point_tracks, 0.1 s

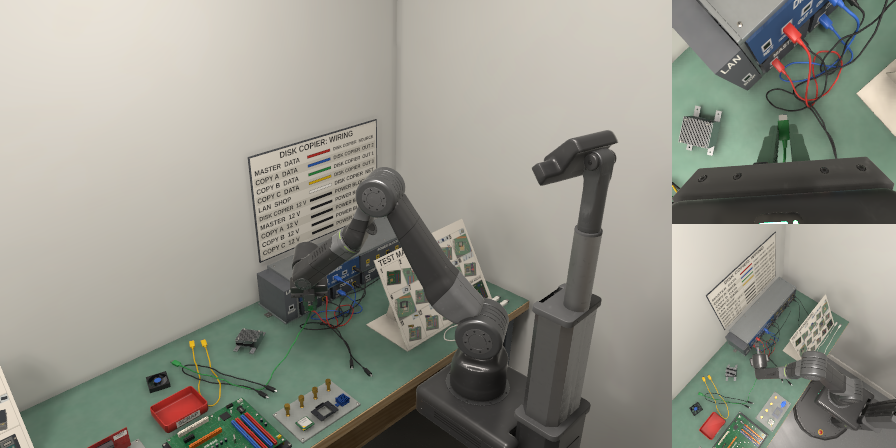R -80 257 1874, 2 71 70, 100 -6 3, 15. Base. Camera 1189, -4 -90 -44
0: (307.5, 280.3, 1.790)
1: (304.0, 305.5, 1.873)
2: (315.1, 304.8, 1.874)
base: (0.000, 0.000, 0.000)

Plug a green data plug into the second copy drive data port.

0: (316.9, 274.0, 1.820)
1: (315.0, 299.0, 1.903)
2: (321.3, 298.5, 1.904)
